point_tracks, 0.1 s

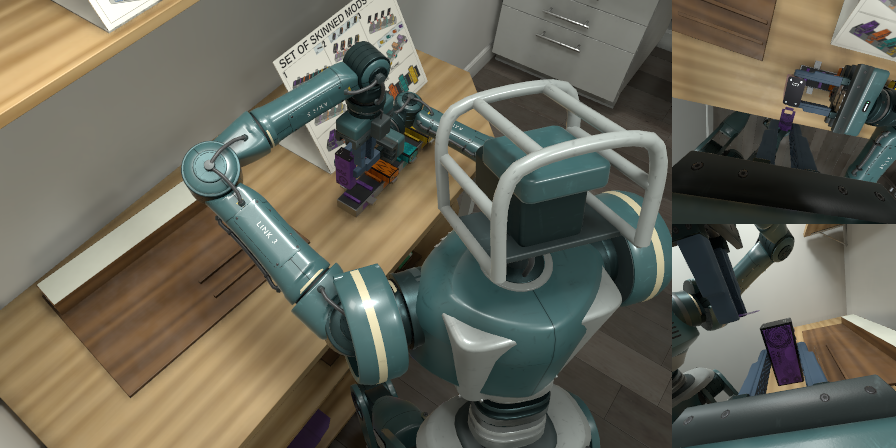R 26 -118 1200, -62 64 -46, -79 -48 39, 37. L 53 -128 1121, 2 61 79, 63 -63 46, 17. Base. Camera 1876, -3 -60 -80
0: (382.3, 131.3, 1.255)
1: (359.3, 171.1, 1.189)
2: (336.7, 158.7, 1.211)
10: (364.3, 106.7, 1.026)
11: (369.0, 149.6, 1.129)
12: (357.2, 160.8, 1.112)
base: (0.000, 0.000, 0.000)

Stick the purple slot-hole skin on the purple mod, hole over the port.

0: (382.4, 131.3, 1.256)
1: (357.4, 169.9, 1.191)
2: (338.7, 159.7, 1.209)
10: (362.3, 105.9, 1.028)
11: (366.7, 149.2, 1.131)
12: (355.8, 159.5, 1.116)
